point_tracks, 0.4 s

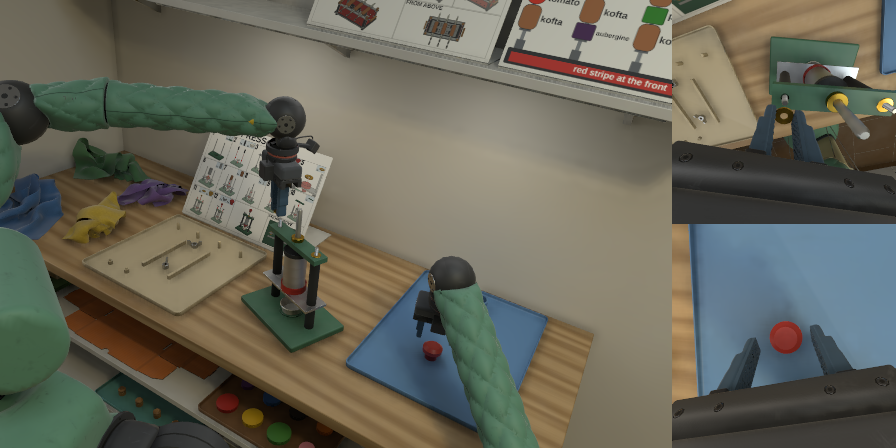R 218 243 1212, -1 66 75, 96 22 -19, 60. L -128 -36 1240, -11 87 48, 49 47 -74, 20. Base. Camera 843, 11 -87 -48
0: (443.5, 303.7, 1.122)
1: (417.0, 329.4, 1.220)
2: (453.3, 339.1, 1.205)
10: (280.9, 156.9, 1.182)
11: (281.3, 210.9, 1.225)
12: (273.9, 202.8, 1.254)
base: (0.000, 0.000, 0.000)

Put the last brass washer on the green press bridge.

0: (443.5, 303.6, 1.122)
1: (417.0, 329.3, 1.220)
2: (453.3, 339.0, 1.205)
10: (284.2, 161.6, 1.191)
11: (284.3, 214.8, 1.234)
12: (277.1, 207.0, 1.263)
base: (0.000, 0.000, 0.001)
